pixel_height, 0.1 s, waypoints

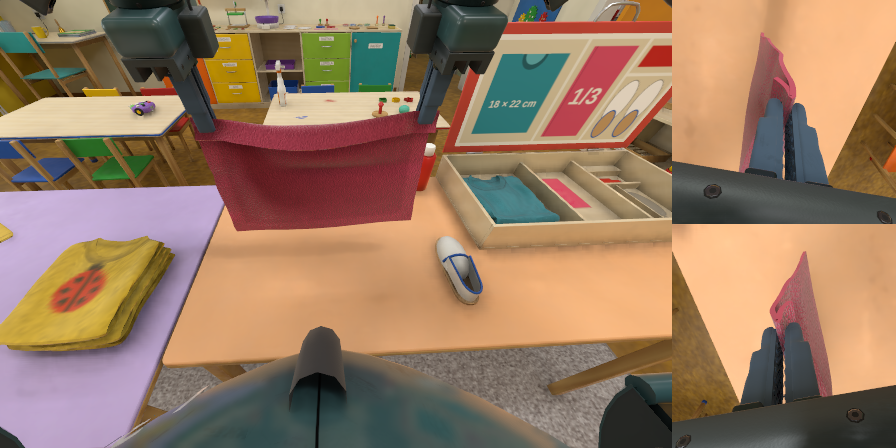R 127 132 355, -2 98 18, 7 18 -98, 4. L -175 132 329, -1 98 17, -8 -17 98, 4. Base. Head -3 45. Camera 446, 0 71 71, 100 0 0

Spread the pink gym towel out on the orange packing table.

R409105304504502500496 L213112304504502500496 B500500500 E505500
